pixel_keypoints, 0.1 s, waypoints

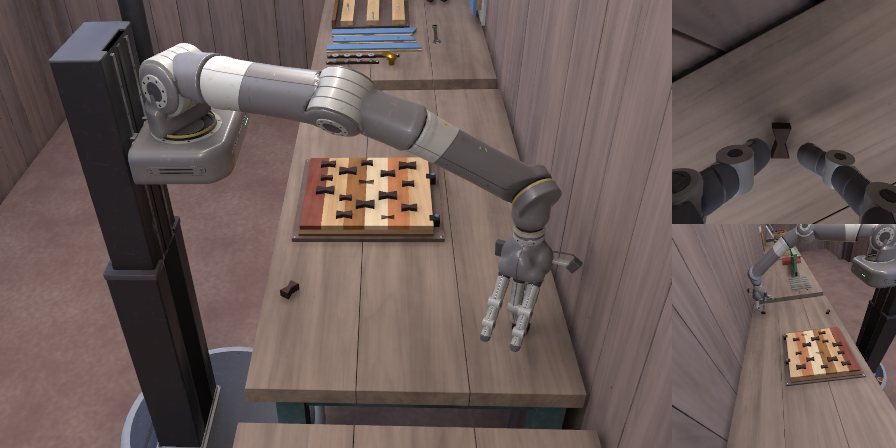R 386 178 1438, 8 86 50, -56 46 -69, 22, tips 0 -24 176, 30 125 157, 0 21 178, -30 124 157. Base. Camera 1077, -4 -80 -60

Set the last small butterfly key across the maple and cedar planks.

R689555500688620498681634501t500500500i500500500m500499500r500500500 B500500500
